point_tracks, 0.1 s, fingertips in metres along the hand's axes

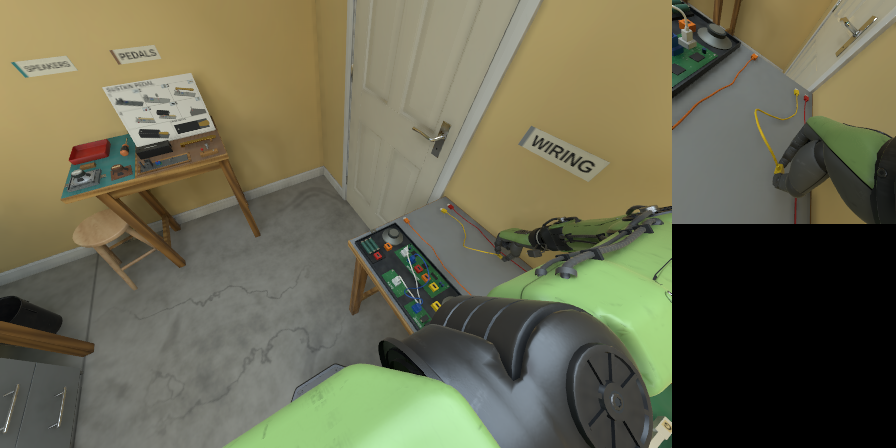R 563 106 759, 13 72 68, -25 -64 73, 3, tips 16 34 124, 16 60 126, 7 45 63, -10 43 55. Base. Head -29 52. Camera 721, 0 -62 -78
0: (516.0, 229.4, 0.677)
1: (504.0, 256.8, 0.750)
2: (498.5, 251.7, 0.767)
3 thumb: (0.016, 0.034, 0.124)
4 index: (0.016, 0.060, 0.126)
5 middle: (0.007, 0.045, 0.063)
6 ring: (-0.010, 0.043, 0.055)
base: (0.000, 0.000, 0.000)
head: (-0.500, 0.899)

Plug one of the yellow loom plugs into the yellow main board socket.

0: (515.6, 228.5, 0.663)
1: (497.3, 258.2, 0.731)
2: (492.1, 253.9, 0.746)
3 thumb: (0.017, 0.046, 0.120)
4 index: (0.018, 0.046, 0.122)
